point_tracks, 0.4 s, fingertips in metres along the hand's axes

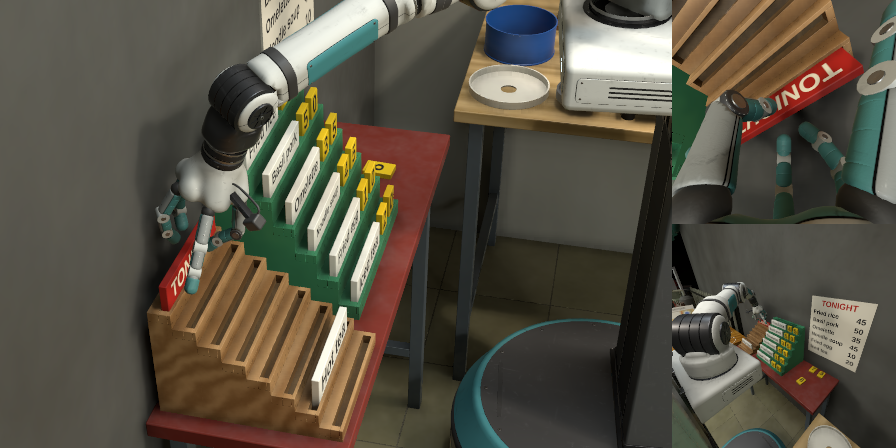R -205 15 1602, -34 71 62, -91 -42 -2, 36, tips 0 -26 146, 112 -36 130, 15 21 146, -15 21 147, -105 -34 136. Base. Camera 1191, -1 -82 -58
0: (214.5, 172.0, 1.527)
1: (209.6, 241.7, 1.602)
2: (174.2, 225.5, 1.601)
3 thumb: (0.000, -0.026, 0.146)
4 index: (0.112, -0.036, 0.130)
5 middle: (0.015, 0.021, 0.146)
6 ring: (-0.015, 0.021, 0.147)
7 little: (-0.105, -0.034, 0.136)
base: (0.000, 0.000, 0.000)

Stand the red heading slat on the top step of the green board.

0: (211.5, 178.2, 1.527)
1: (205.7, 248.0, 1.602)
2: (170.3, 231.6, 1.600)
3 thumb: (0.000, -0.026, 0.147)
4 index: (0.113, -0.037, 0.129)
7 little: (-0.110, -0.035, 0.132)
